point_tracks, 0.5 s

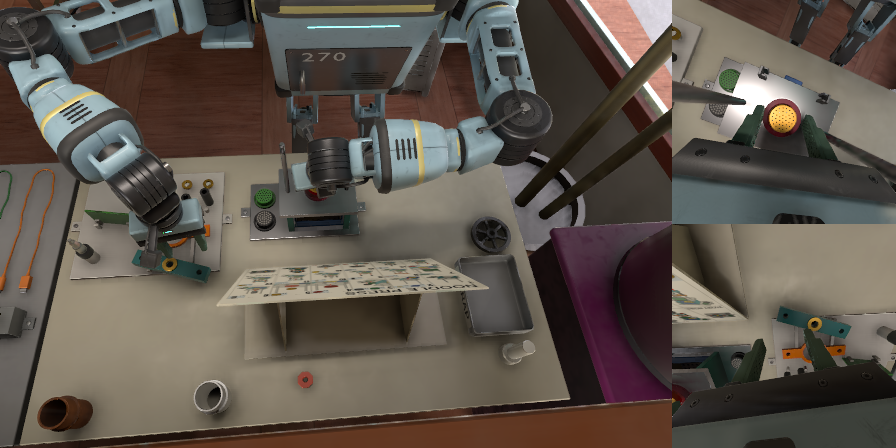R -285 45 774, -2 49 87, -97 21 -14, 54. L -39 -93 870, -14 3 99, 97 -20 14, 54. Base. Camera 866, 4 -44 -90
0: (162.8, 214.4, 0.670)
1: (204.2, 242.5, 0.780)
2: (164.6, 250.8, 0.769)
10: (322.7, 170.3, 0.751)
11: (333.4, 175.9, 0.875)
12: (299.6, 182.5, 0.864)
base: (0.000, 0.000, 0.000)

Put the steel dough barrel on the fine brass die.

0: (157.6, 269.5, 0.645)
1: (205.0, 304.1, 0.738)
2: (157.4, 315.2, 0.726)
10: (345.2, 178.1, 0.710)
11: (352.9, 184.6, 0.834)
12: (320.2, 199.0, 0.822)
